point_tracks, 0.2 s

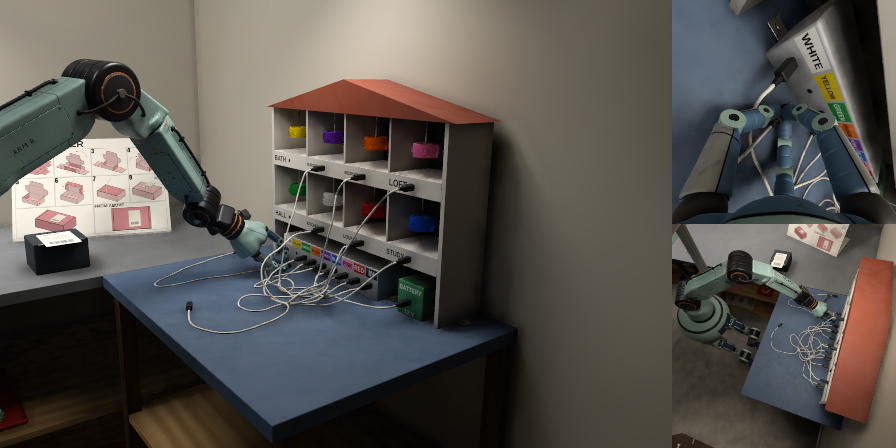R -131 92 1427, 64 53 55, 73 -22 -64, 6, tips 0 -12 146, 5 3 147, -12 8 146. Base. Camera 454, 1 -97 -24
0: (244.8, 235.3, 1.360)
1: (277.3, 261.8, 1.435)
2: (284.5, 259.8, 1.418)
3: (0.000, -0.012, 0.146)
4: (0.005, 0.003, 0.147)
5: (-0.012, 0.008, 0.146)
base: (0.000, 0.000, 0.000)

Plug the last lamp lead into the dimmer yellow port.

0: (245.0, 236.0, 1.361)
1: (278.2, 262.3, 1.433)
2: (283.8, 260.8, 1.421)
3: (0.000, -0.004, 0.142)
4: (-0.006, -0.003, 0.140)
5: (-0.002, 0.001, 0.140)
